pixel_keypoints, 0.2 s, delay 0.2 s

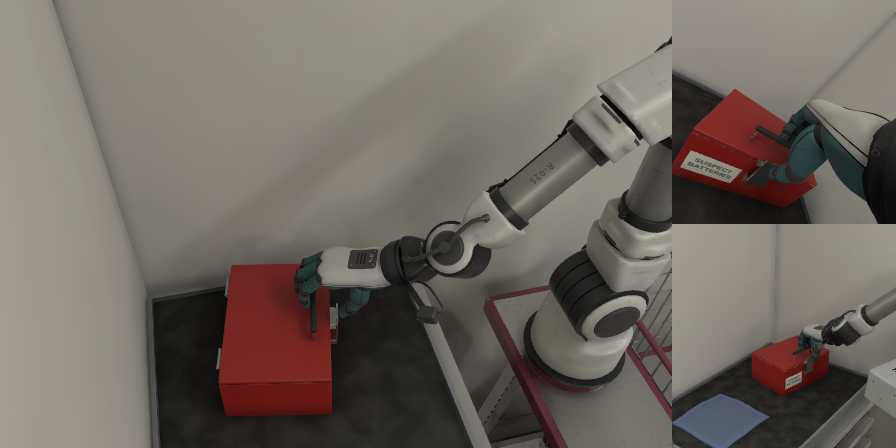R -20 121 981, -36 56 75, -92 -35 -18, 43, tips 15 14 125, 22 70 125, 4 74 125, -13 77 122. Camera 905, 1 -70 -71

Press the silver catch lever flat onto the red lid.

R521533473519614479459580472t500484500i500523500m500518500r500519500
